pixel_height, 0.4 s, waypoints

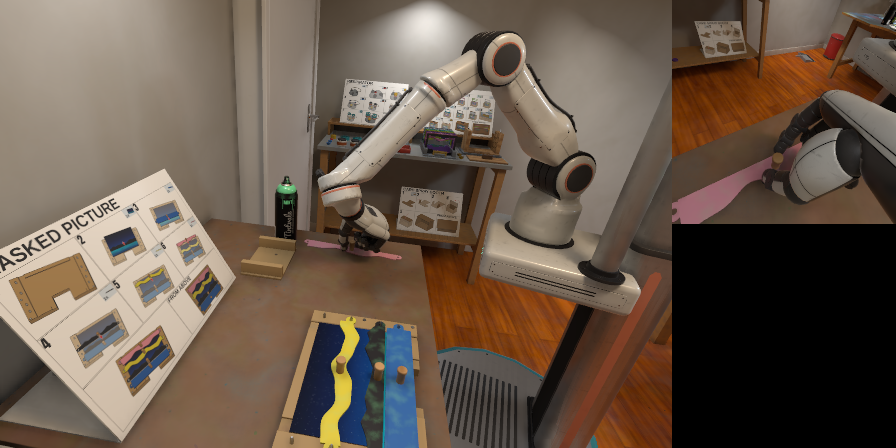R 89 498 918, -19 93 33, 88 1 47, 7, tips 29 42 177, 30 89 178, 8 51 102, -13 47 96, -28 48 88. Base. Camera 519, 3 43 90, 100 -7 0

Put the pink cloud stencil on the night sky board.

R353245021500500500499t501500500m500499500r500500498l502500501
